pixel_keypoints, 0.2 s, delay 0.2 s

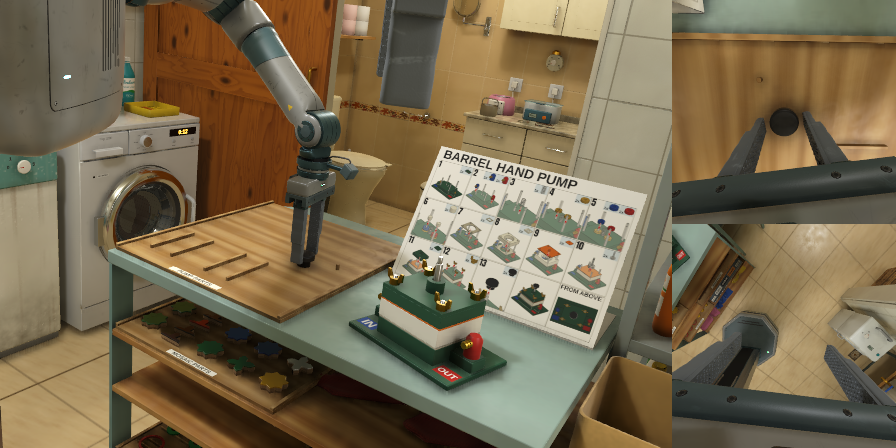R 39 -93 387, -12 94 32, -5 32 -95, 128. L -65 59 1337, -11 94 32, -43 25 -87, 58. Camera 530, 11 -94 -32

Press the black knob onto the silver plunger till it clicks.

R597069500559255500570290501 L473467503460555509474542497
